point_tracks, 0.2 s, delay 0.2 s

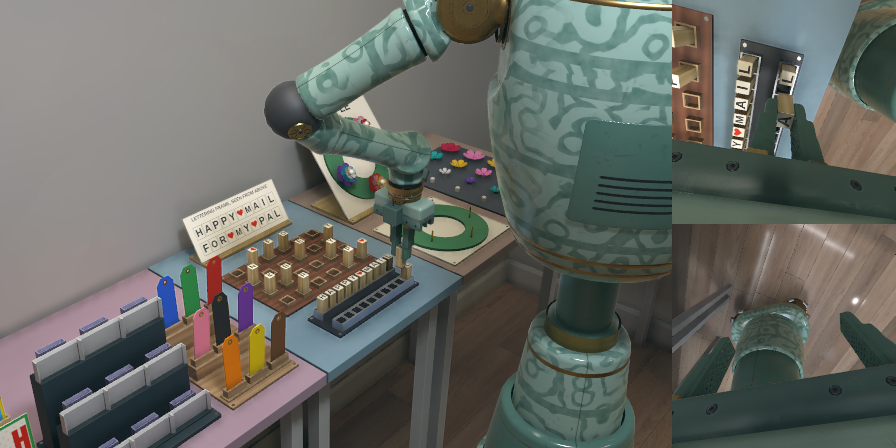R 626 -8 1749, -1 87 49, 99 6 -8, 110. L 128 53 1624, -1 87 49, 75 33 -57, 15. Base. Camera 924, 1 -87 -49
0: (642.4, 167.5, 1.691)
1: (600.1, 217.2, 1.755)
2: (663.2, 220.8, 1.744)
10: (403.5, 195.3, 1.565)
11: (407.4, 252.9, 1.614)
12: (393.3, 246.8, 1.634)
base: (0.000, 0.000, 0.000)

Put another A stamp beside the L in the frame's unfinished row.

0: (642.3, 167.5, 1.691)
1: (600.0, 217.2, 1.755)
2: (663.2, 220.8, 1.744)
10: (402.7, 205.3, 1.576)
11: (403.7, 260.9, 1.629)
12: (395.6, 257.3, 1.640)
